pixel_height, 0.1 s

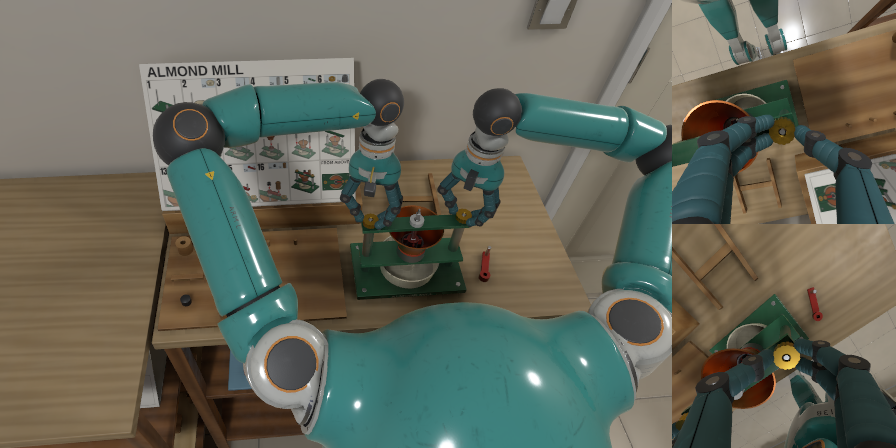R 259 711 624, 0 100 0, 86 0 -50, 21, tips 0 -19 145, 12 19 146, -12 19 146. L 80 710 608, -1 99 -16, -97 3 23, 21, tips 0 20 146, 12 -19 146, -12 -19 146. Base. Camera 890, 2 77 64, 100 -2 0

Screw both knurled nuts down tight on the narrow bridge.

R463211179500512500485t500513495i500489497m500487496 L369216180500511500484t500488496i500507498m500510498 B500500500
